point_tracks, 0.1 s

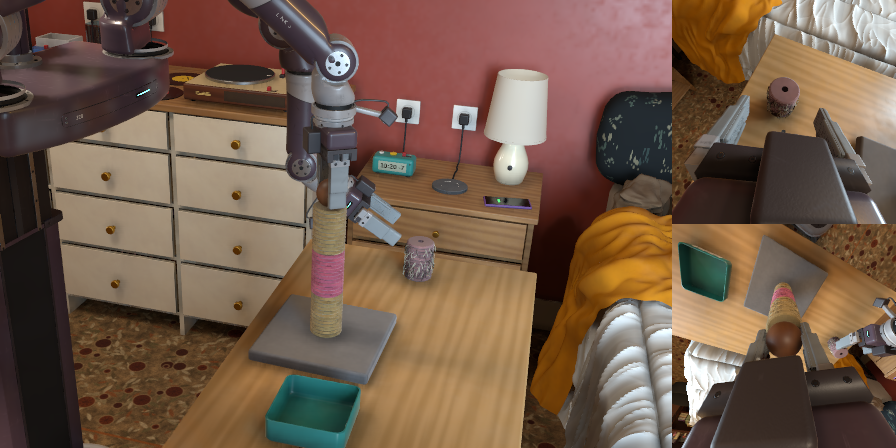R -8 -48 1302, -3 91 42, -32 -41 86, 46. L 114 5 1612, 80 57 20, -6 41 -91, 94. Base. Camera 776, 4 -91 -41
0: (332.5, 122.7, 1.252)
1: (336.9, 201.2, 1.274)
2: (324.2, 186.0, 1.330)
10: (344.1, 191.1, 1.588)
11: (391.6, 237.4, 1.560)
12: (391.5, 214.0, 1.664)
base: (0.000, 0.000, 0.000)

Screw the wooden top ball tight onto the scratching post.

0: (332.4, 122.7, 1.251)
1: (337.9, 202.7, 1.268)
2: (322.9, 184.7, 1.335)
